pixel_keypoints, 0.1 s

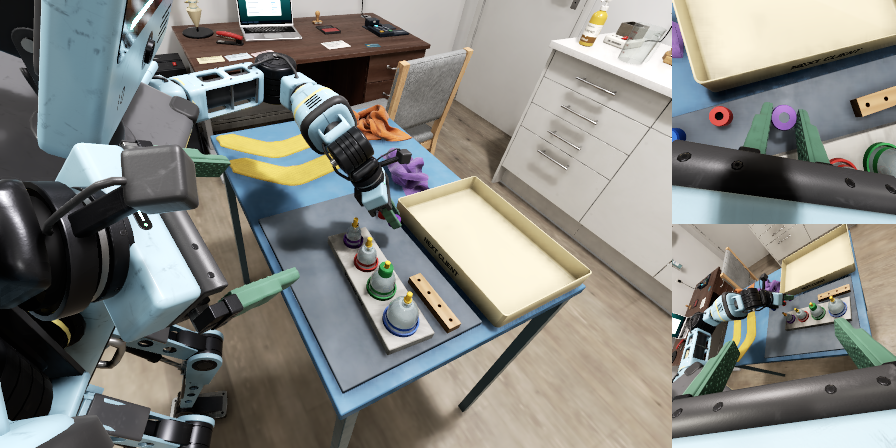R -77 -2 307, 48 -11 87, 54 82 -20, 110. L 135 -14 821, 51 63 59, -3 70 -71, 27. Base. Camera 638, 7 -71 -70

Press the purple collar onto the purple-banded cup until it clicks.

R264527500 L519418456545482468544473446
